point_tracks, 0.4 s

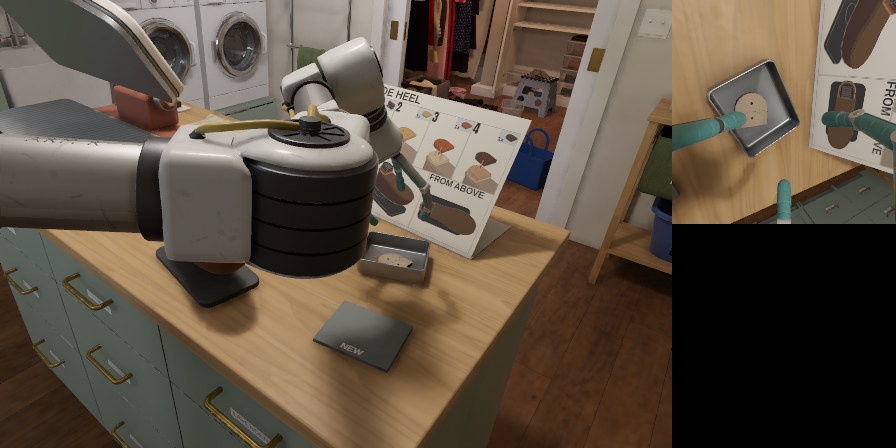R 117 -31 862, 32 63 71, 88 -47 1, 90, tips 0 -51 199, 44 26 199, -44 26 199. Base. Camera 543, 4 -86 -51
0: (381.8, 159.3, 0.777)
1: (371.9, 220.1, 0.861)
2: (424.3, 192.4, 0.862)
3: (0.000, -0.051, 0.199)
4: (0.044, 0.026, 0.199)
5: (-0.044, 0.026, 0.199)
base: (0.000, 0.000, 0.000)

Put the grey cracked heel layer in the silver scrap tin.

0: (363.3, 157.1, 0.744)
1: (371.7, 208.1, 0.848)
2: (419.4, 169.4, 0.825)
